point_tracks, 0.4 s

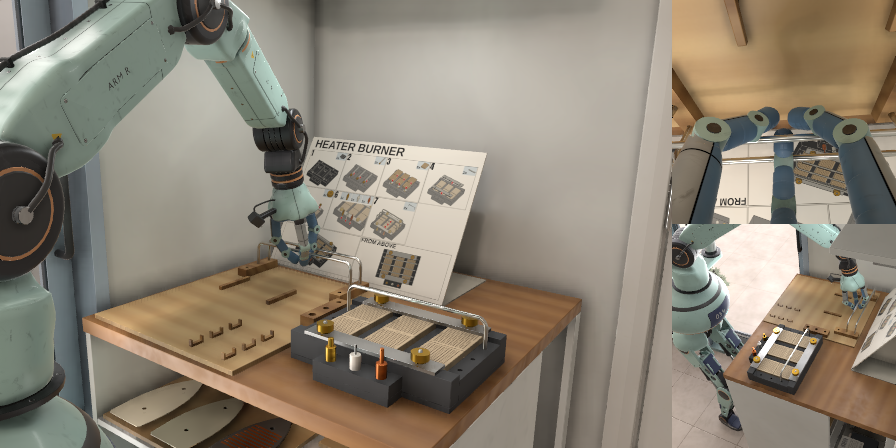R -67 62 1194, 14 91 40, -31 -34 89, 10, tips 0 -13 147, 11 6 147, -12 6 147. Base. Camera 405, 2 -97 -24
0: (290.0, 197.7, 1.146)
1: (302.5, 258.1, 1.181)
2: (298.4, 252.0, 1.207)
3: (0.000, -0.013, 0.147)
4: (0.011, 0.006, 0.147)
5: (-0.012, 0.006, 0.147)
base: (0.000, 0.000, 0.000)

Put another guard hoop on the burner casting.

0: (290.1, 197.7, 1.146)
1: (301.8, 257.1, 1.185)
2: (299.0, 253.0, 1.203)
3: (0.000, -0.006, 0.146)
4: (0.004, 0.002, 0.146)
5: (-0.005, 0.003, 0.146)
